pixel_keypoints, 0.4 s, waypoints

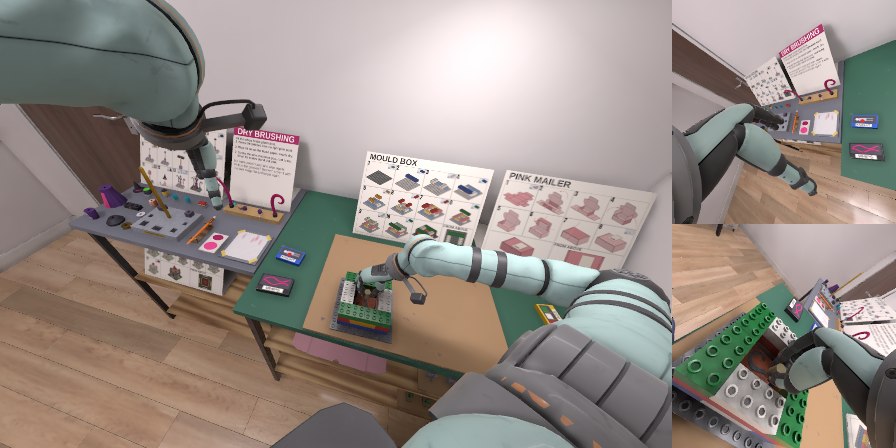R 85 185 602, -5 74 67, -96 -21 16, 8, tips 14 28 104, 18 49 105, 4 49 105. L -197 -59 354, -5 74 67, 52 59 -62, 81, tips 13 10 103, 18 -89 104, 3 -90 105. Base. Camera 600, 5 -74 -67

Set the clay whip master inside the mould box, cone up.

R538559498534602499526599497t500501500i500499499m500500500 L343318498 B500500500
